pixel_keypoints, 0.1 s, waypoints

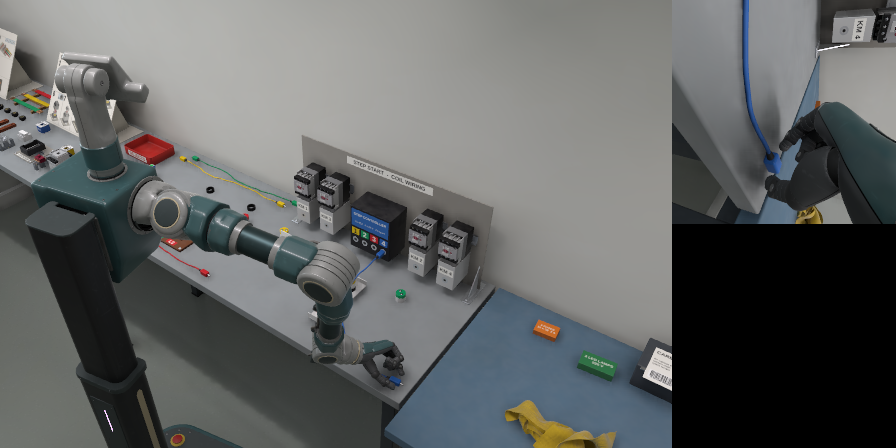R 148 382 1536, 62 77 12, 53 -53 66, 19, tips 15 23 124, 15 71 126, 6 43 74, -10 40 66, -22 39 59. Base. Camera 1255, -2 -80 -61

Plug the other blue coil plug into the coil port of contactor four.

R529675501554738500564719503t500500500i500500500m500501500r500499500l500500499 B500500500
